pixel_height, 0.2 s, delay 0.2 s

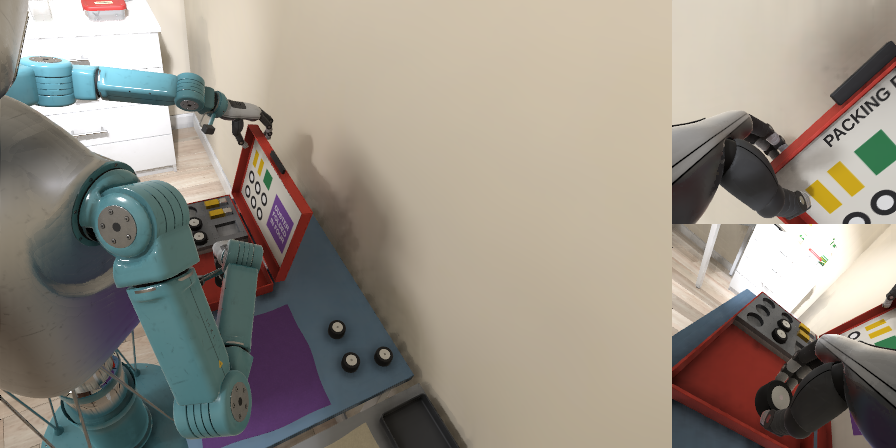R -136 876 623, -5 100 0, -35 -2 94, 35, tips 14 21 124, 21 71 125, 4 71 126. L -105 721 969, 27 95 15, -84 31 -44, 50, tips 15 -14 124, 21 -79 125, 4 -80 125. Base. Camera 986, 12 72 68, 99 -16 0

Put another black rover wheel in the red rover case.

R205263104500502499485t500506499i500497500m500497499 L255138265500500500501t500499500i500500500m500500500 B500500500
